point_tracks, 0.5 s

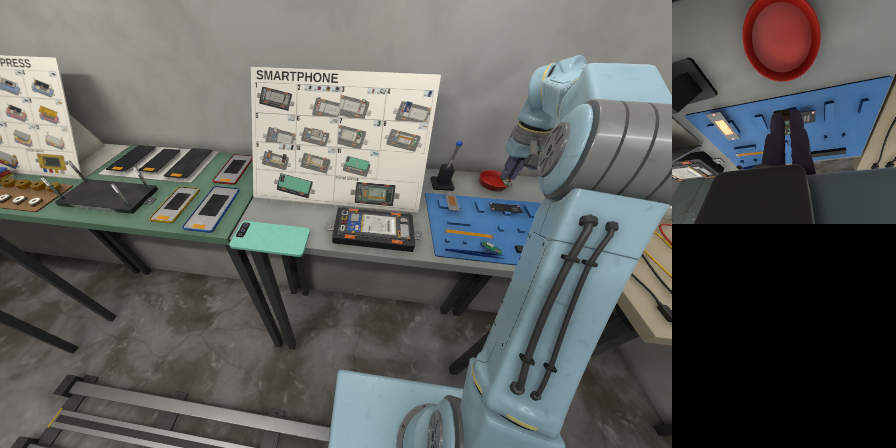R 417 -122 608, 1 70 71, 99 9 -10, 6. Base. Head 8 46. Camera 427, 0 -70 -72
0: (535.0, 123.8, 0.522)
1: (501.4, 172.1, 0.609)
2: (512.8, 172.9, 0.606)
base: (0.000, 0.000, 0.000)
head: (0.141, 0.802)

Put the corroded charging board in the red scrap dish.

0: (520.5, 125.1, 0.579)
1: (492.9, 169.0, 0.666)
2: (500.8, 169.5, 0.664)
